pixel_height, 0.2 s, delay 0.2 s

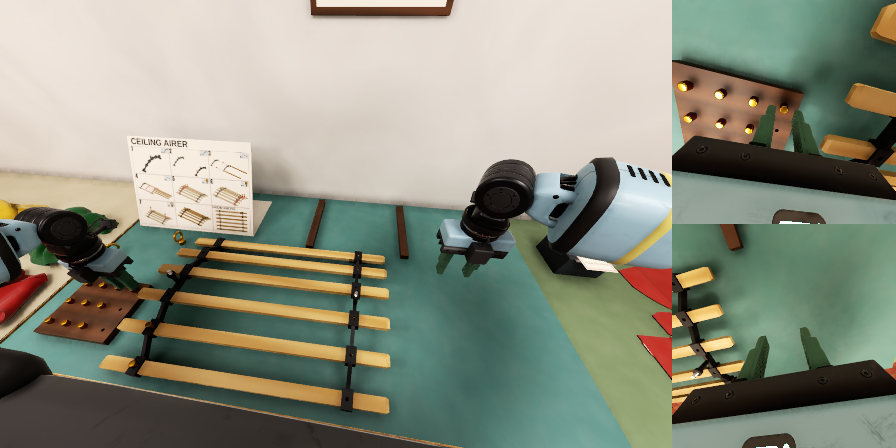R 254 405 281, 0 100 0, 99 0 -13, 44. L -535 506 305, 2 100 1, 99 -2 -11, 24. Base. Head 8 44. Camera 563, 0 69 72, 100 0 0

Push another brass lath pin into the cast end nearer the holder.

R453268157500500500500 L130287037 B500500500 E501500
